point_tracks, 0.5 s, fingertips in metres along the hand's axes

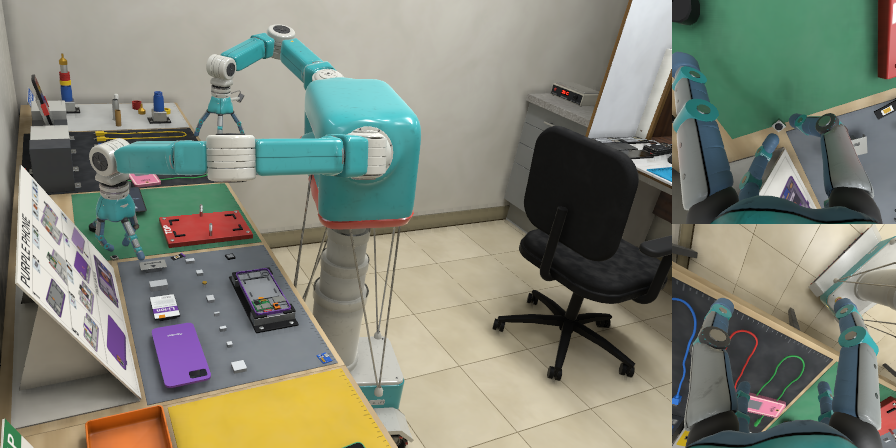R -371 -287 1846, -11 88 46, 16 47 -87, 126, tips 0 -73 123, 72 0 123, 0 72 123, -72 0 123. L -501 46 1326, -12 88 46, 66 -28 70, 21, tips 0 17 123, 96 0 109, 0 -17 123, -96 0 109. Base. Camera 740, 11 -88 -46
0: (219.8, 96.6, 1.791)
1: (219.4, 126.1, 1.909)
2: (218.7, 141.4, 1.782)
3 thumb: (0.000, -0.073, 0.123)
4 index: (0.072, 0.000, 0.123)
5 middle: (0.000, 0.072, 0.123)
6 ring: (-0.072, 0.000, 0.123)
10: (114.1, 195.7, 1.271)
11: (125.3, 240.2, 1.340)
12: (108.9, 245.6, 1.311)
13 thumb: (0.000, 0.017, 0.123)
14 index: (0.096, 0.000, 0.109)
15 middle: (0.000, -0.017, 0.123)
16 ring: (-0.096, 0.000, 0.109)
base: (0.000, 0.000, 0.000)

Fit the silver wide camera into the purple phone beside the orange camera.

0: (219.8, 96.6, 1.791)
1: (219.4, 126.0, 1.909)
2: (218.7, 141.4, 1.782)
10: (112.7, 198.9, 1.271)
11: (124.1, 243.3, 1.340)
12: (107.6, 248.6, 1.311)
14 index: (0.096, 0.000, 0.108)
16 ring: (-0.096, 0.000, 0.108)
base: (0.000, 0.000, 0.001)
